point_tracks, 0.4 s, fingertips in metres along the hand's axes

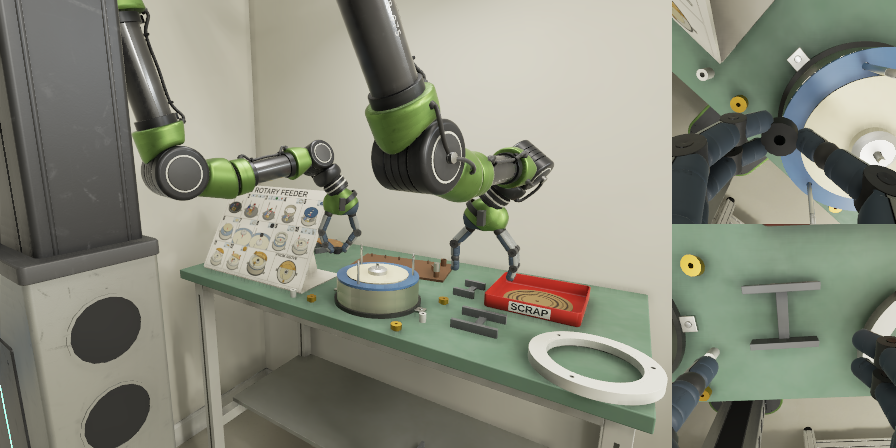R 319 96 872, 2 98 20, 84 10 -54, 100, tips 0 -59 146, 12 58 147, -12 58 147. L 6 59 1042, -5 98 20, 99 3 10, 17, tips 0 16 144, 12 -16 146, -12 -19 146. Base. Camera 409, -1 -98 -20
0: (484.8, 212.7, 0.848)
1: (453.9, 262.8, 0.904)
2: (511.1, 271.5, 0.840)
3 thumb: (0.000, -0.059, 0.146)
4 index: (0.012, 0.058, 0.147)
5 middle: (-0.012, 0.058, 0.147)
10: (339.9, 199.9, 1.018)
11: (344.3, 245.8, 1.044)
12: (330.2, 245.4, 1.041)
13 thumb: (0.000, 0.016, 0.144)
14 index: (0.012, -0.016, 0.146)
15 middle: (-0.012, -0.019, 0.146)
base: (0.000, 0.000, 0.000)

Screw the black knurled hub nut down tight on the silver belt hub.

0: (484.9, 212.8, 0.848)
1: (454.0, 262.9, 0.904)
2: (511.3, 271.6, 0.839)
3 thumb: (0.000, -0.060, 0.145)
10: (379.1, 202.6, 0.997)
11: (380.2, 249.2, 1.022)
12: (371.7, 249.1, 1.019)
13 thumb: (0.000, 0.002, 0.138)
14 index: (0.012, -0.003, 0.141)
15 middle: (-0.012, -0.005, 0.141)
